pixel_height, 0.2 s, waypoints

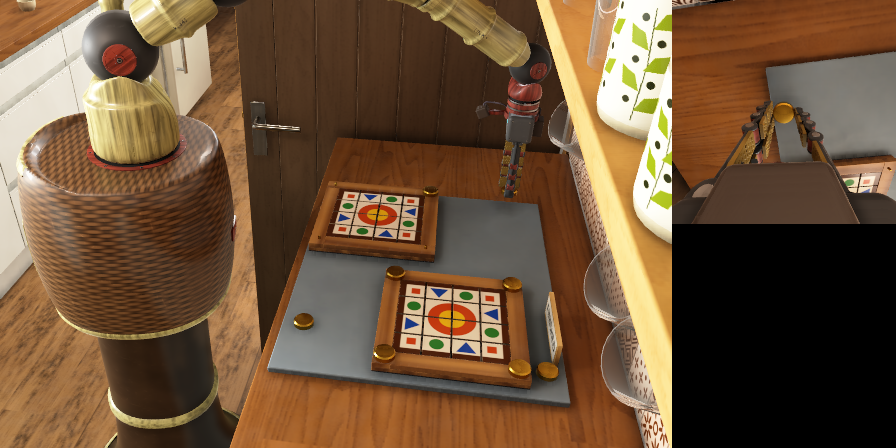R 390 771 1320, 0 100 0, -23 0 -97, 34. Base. Camera 843, 0 55 83, 100 0 0

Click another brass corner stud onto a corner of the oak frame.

R473177082500501500490 B500500500
